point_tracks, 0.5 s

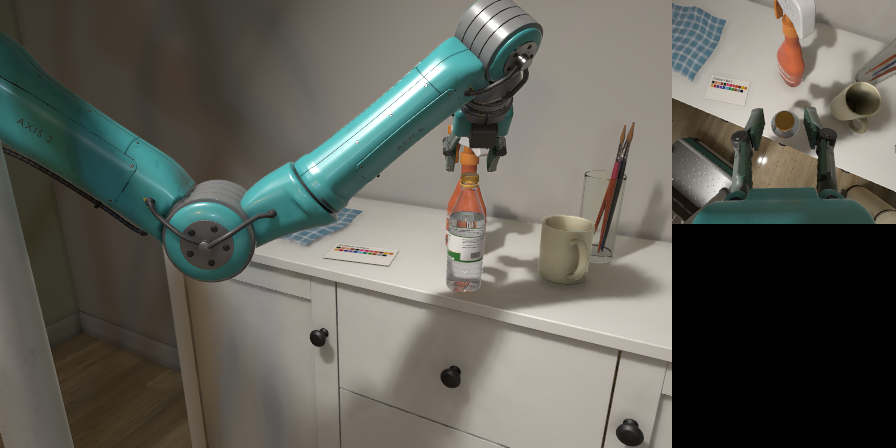R 203 -96 781, 10 48 87, 99 2 -13, 48. Camera 388, -3 -94 -33
0: (481.9, 105.5, 0.676)
1: (447.1, 159.2, 0.785)
2: (493.7, 159.4, 0.777)

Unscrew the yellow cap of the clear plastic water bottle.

0: (459.9, 115.2, 0.687)
1: (446.7, 165.6, 0.799)
2: (492.3, 169.5, 0.771)
